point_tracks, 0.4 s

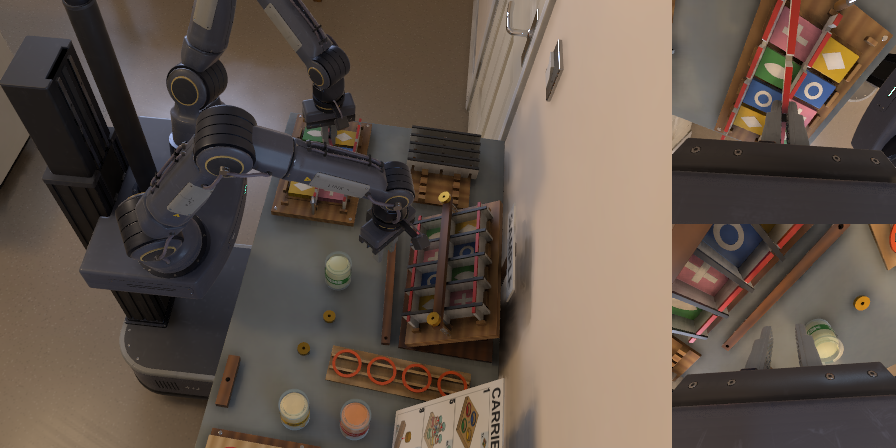R 99 56 1301, -2 55 83, -72 57 -39, 26. L -17 -197 1469, -1 55 83, -97 20 -14, 5. Base. Camera 1245, 1 -55 -83
0: (387.7, 217.5, 1.201)
1: (390.4, 243.3, 1.310)
2: (375.0, 256.4, 1.292)
10: (327.8, 102.2, 1.369)
11: (322.6, 139.7, 1.467)
12: (333.2, 137.7, 1.471)
base: (0.000, 0.000, 0.000)

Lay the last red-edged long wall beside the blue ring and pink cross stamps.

0: (387.6, 217.4, 1.201)
1: (390.4, 243.3, 1.310)
2: (374.9, 256.4, 1.292)
10: (292.8, 105.0, 1.409)
11: (290.9, 139.8, 1.510)
12: (299.3, 140.6, 1.509)
